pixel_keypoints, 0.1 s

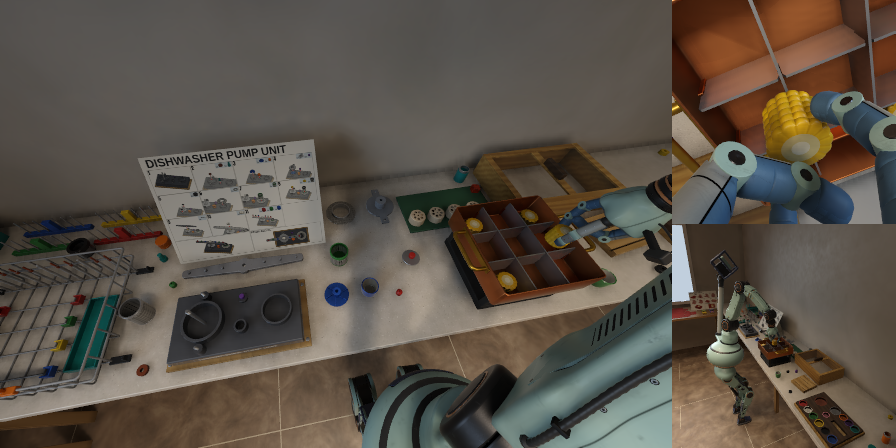R 506 27 549, -17 45 88, -75 -63 18, 45, tips 0 29 103, 25 13 151, -31 17 152. Base. Head -10 55. Camera 674, 0 -57 -82

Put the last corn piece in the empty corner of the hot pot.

R828498475765549481743527474t500500500i497500499m504499499 E501500
